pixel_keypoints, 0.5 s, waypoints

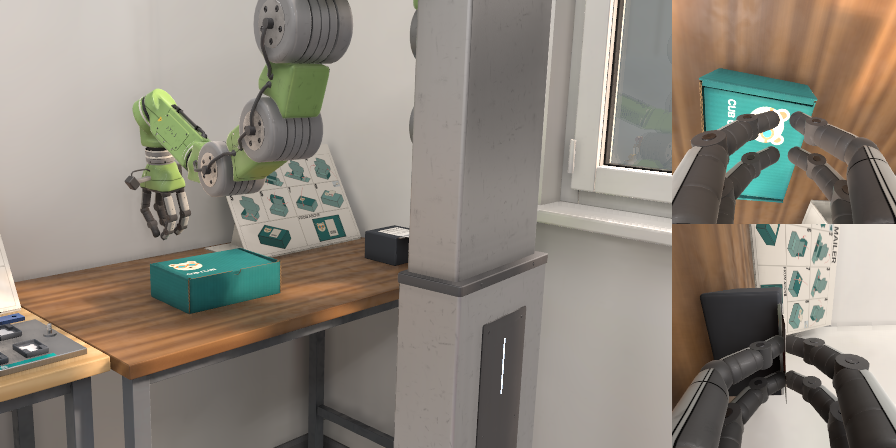R 213 30 2024, -69 -16 70, 2 -98 -21, 0, tips 18 -5 146, 18 6 146, -18 6 146, -18 -5 145. L -358 13 1670, 1 95 32, -79 -19 58, 8, tips 18 12 146, 18 -12 146, -18 -11 146, -18 12 147. Base. Camera 1324, 2 -98 -21

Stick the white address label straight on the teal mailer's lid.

R620529499t500513493i500483491m500482491r500516492 L326426500326504501337509498t500499500i500500500m500500500r500500500 B500500500
